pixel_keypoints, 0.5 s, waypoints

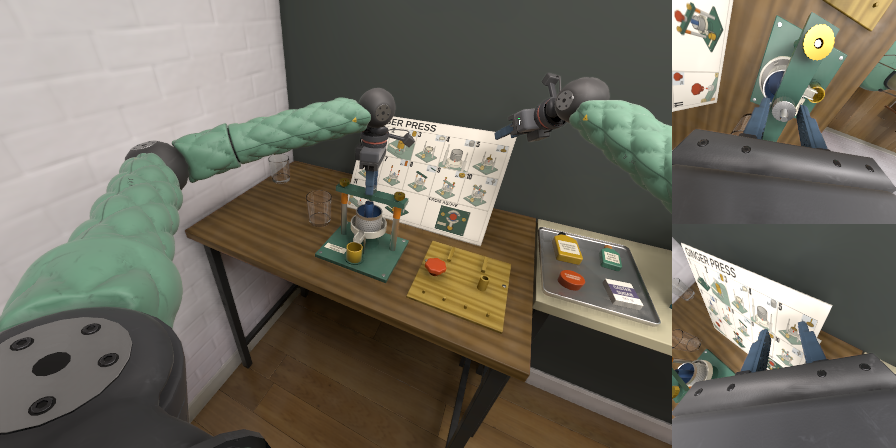R 465 -244 837, -18 4 98, 97 -15 19, 39. L 98 -104 848, 1 81 58, -31 55 -77, 38. Base. Head 41 35. Camera 610, 0 -81 -58

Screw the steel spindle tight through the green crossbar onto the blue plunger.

R706340500 L537380500543448507526437494 B500500500
